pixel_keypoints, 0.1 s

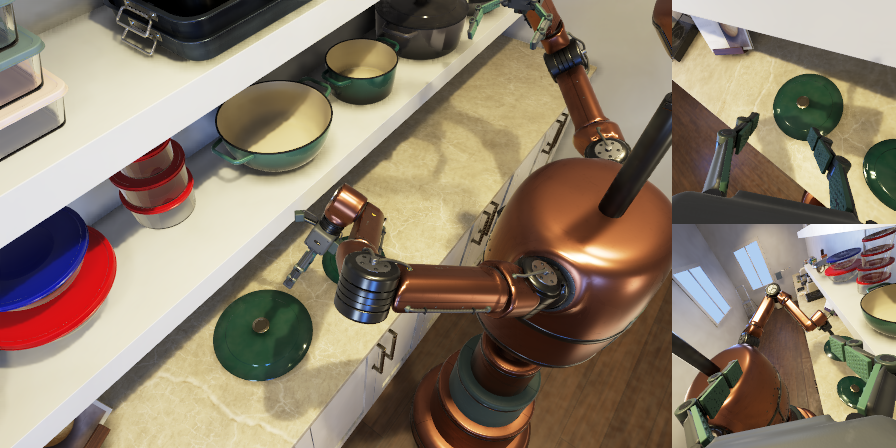R 387 -432 1115, -45 87 -19, -83 -33 44, 138. L -106 134 1288, -50 70 51, 34 -38 86, 85. Camera 2357, -2 -63 -78

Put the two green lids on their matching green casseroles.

R681167500 L479553544459575538448606540
